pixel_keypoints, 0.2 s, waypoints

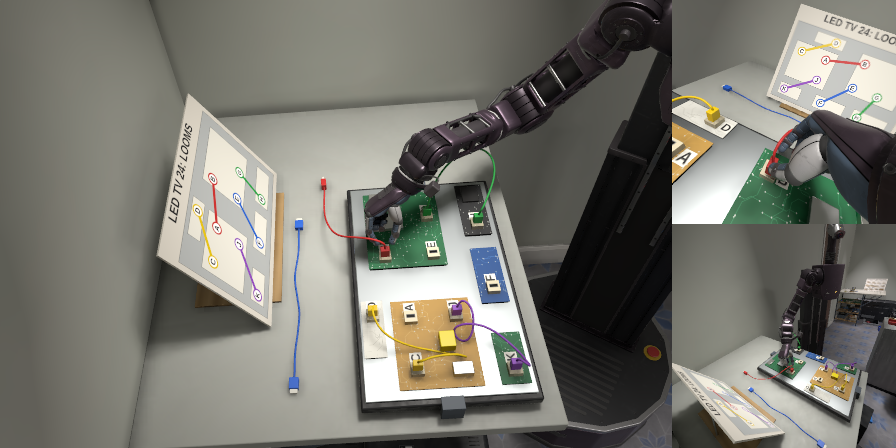R 95 32 1170, 10 89 45, -100 9 4, 9, tips 13 24 105, 13 54 105, 6 36 63, -8 33 56, -18 33 50. Base. Camera 1040, -6 -62 -78

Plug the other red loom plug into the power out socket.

R542424495552506495540508495t500500500i500500500m500500500r500500500l500500500 B500500500
